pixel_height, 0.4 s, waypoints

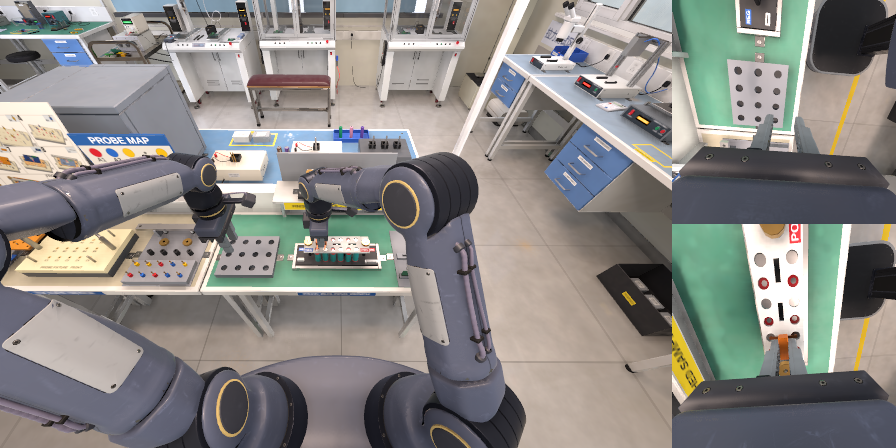R -45 601 437, 0 100 0, 0 0 -100, 12. L -272 512 367, 0 100 0, 0 0 -100, 30. Base. Head 0 50. Camera 698, 0 77 64, 100 0 0

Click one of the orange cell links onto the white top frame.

R320242088501500500488 L230241186 B500500500 E495500
